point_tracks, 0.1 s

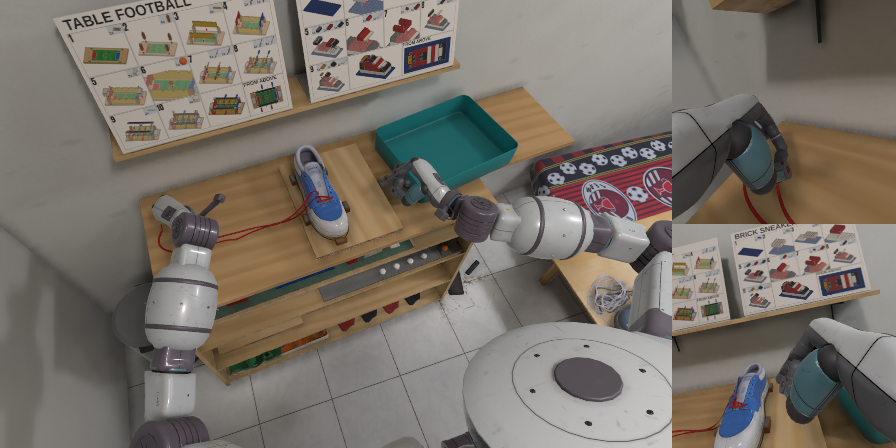R 131 -106 1096, -78 10 62, -1 -99 15, 0, tips 29 54 100, 26 59 154, 9 55 93. L -427 -23 1183, -6 13 99, 89 46 -1, 0, tips 24 -50 134, 28 -65 136, 9 -56 79. Base. Camera 1826, 0 -54 -84
0: (427.5, 174.4, 1.022)
1: (385.5, 186.0, 1.095)
2: (385.3, 178.5, 1.098)
3: (0.029, 0.054, 0.100)
4: (0.026, 0.059, 0.154)
5: (0.009, 0.055, 0.093)
10: (168.8, 207.6, 1.064)
11: (186.0, 216.5, 1.183)
12: (179.7, 213.2, 1.183)
13: (0.024, -0.050, 0.134)
14: (0.028, -0.065, 0.136)
15: (0.009, -0.056, 0.079)
base: (0.000, 0.000, 0.000)

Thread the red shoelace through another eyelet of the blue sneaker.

0: (427.5, 174.5, 1.022)
1: (385.4, 186.1, 1.095)
2: (385.2, 178.6, 1.098)
5: (0.009, 0.054, 0.093)
10: (174.3, 202.7, 1.090)
11: (186.1, 214.4, 1.207)
12: (179.6, 211.5, 1.205)
13: (0.025, -0.061, 0.128)
14: (0.030, -0.054, 0.129)
